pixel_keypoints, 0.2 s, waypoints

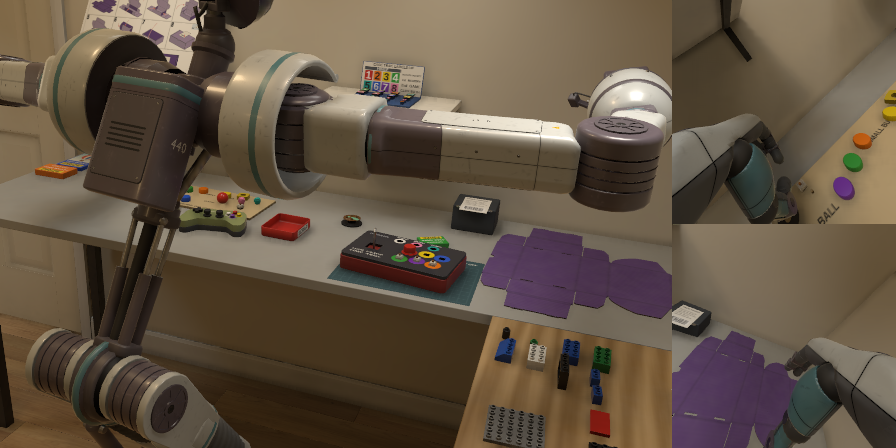R 607 -91 1545, -5 93 36, 61 -26 75, 119, tips 21 -14 152, 30 130 154, 6 130 155. L -540 -198 2229, -1 90 43, -58 34 -74, 12, tips 24 -35 133, 26 -81 135, 9 -54 93. Base. Camera 729, 5 -93 -36

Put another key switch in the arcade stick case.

R784357500t500500500 L326364511323421507334416510t500500500i500500500m500500500 B500500500
